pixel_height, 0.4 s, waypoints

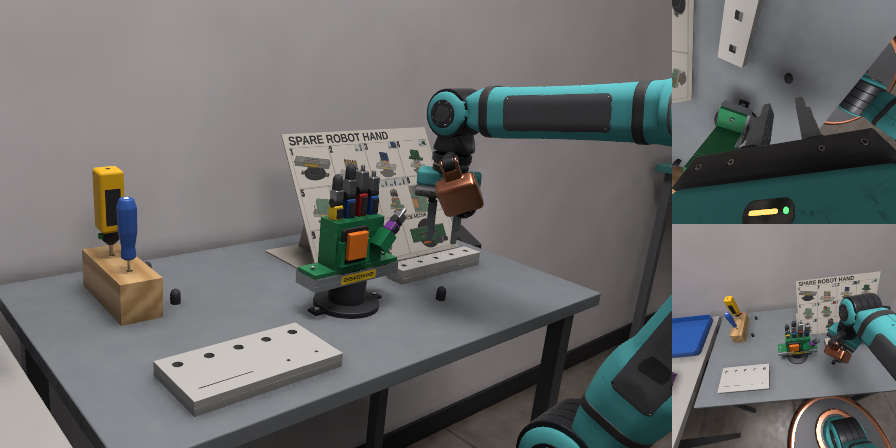R 220 345 1132, 0 100 0, 97 0 -23, 32. Camera 474, 2 29 96, 100 -7 0

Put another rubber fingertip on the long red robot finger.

R440291016500485500500
